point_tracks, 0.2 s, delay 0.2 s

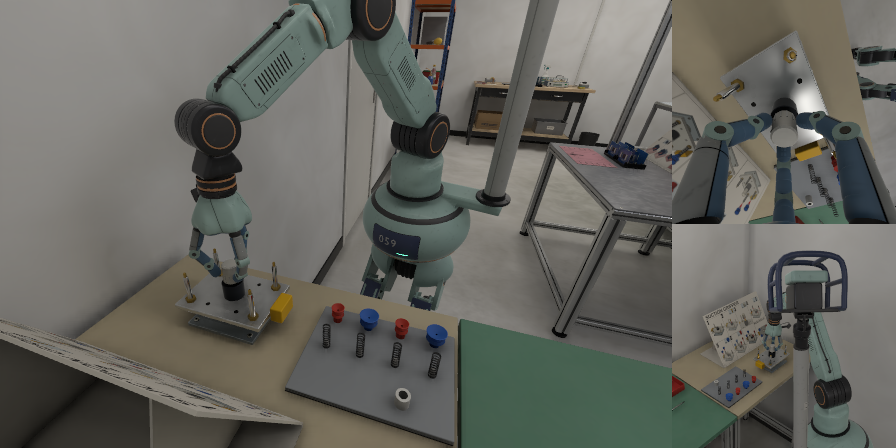R -193 80 590, -2 88 47, 97 -9 22, 34, tips 0 -24 147, 21 12 147, -22 12 147. Base. Camera 469, 2 -88 -48
0: (219.9, 207.3, 0.534)
1: (213.8, 268.5, 0.584)
2: (244.5, 264.9, 0.596)
3: (0.000, -0.024, 0.147)
4: (0.021, 0.012, 0.147)
5: (-0.022, 0.012, 0.147)
base: (0.000, 0.000, 0.000)

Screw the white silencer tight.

0: (220.5, 207.2, 0.534)
1: (220.7, 268.9, 0.584)
2: (238.0, 264.3, 0.598)
3: (0.000, -0.017, 0.145)
4: (0.012, 0.007, 0.144)
5: (-0.014, 0.008, 0.145)
